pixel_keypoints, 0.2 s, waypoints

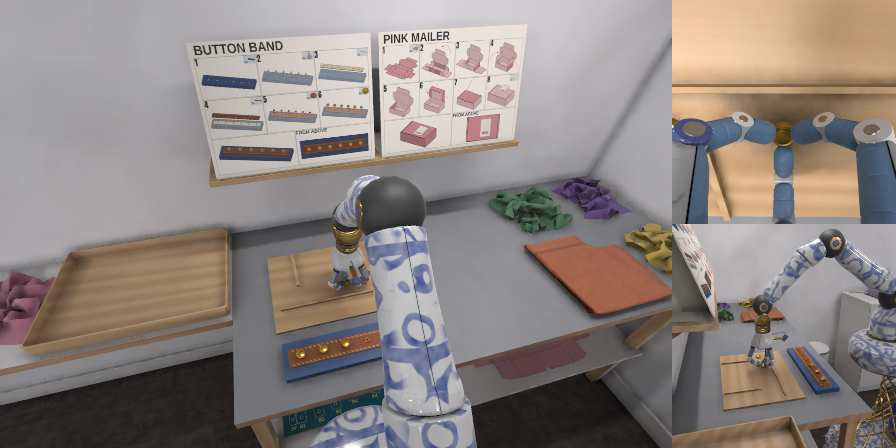R 30 170 932, 0 75 66, -96 -18 21, 15, tips 0 -16 132, 13 8 132, -13 7 132. Base. Head -15 41. Camera 769, 0 -75 -66

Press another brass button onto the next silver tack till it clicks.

R514546453516591459508588456t500503498i496498497m504498498 B500500500
